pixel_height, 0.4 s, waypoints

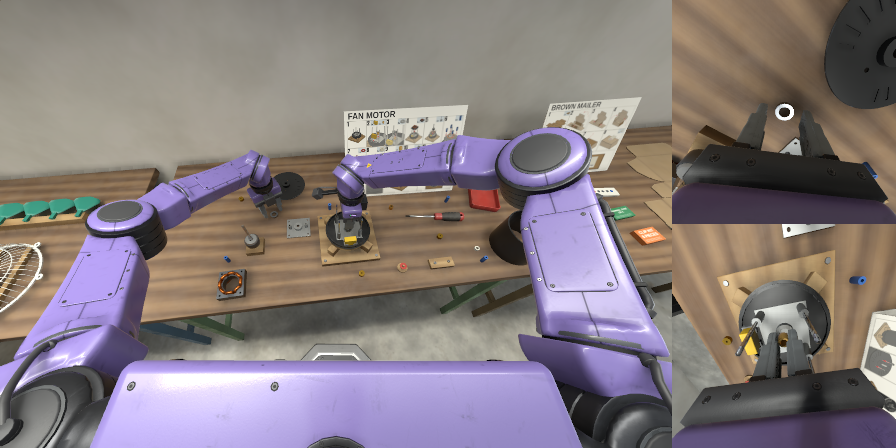R 39 611 397, 0 100 0, -11 0 99, 14. L -229 682 496, 0 100 0, 83 0 56, 46. Base. Head 0 57. Camera 714, 0 84 54, 100 0 0

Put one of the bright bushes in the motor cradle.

R347222099500500500486 L272211020 B500500500 E500499
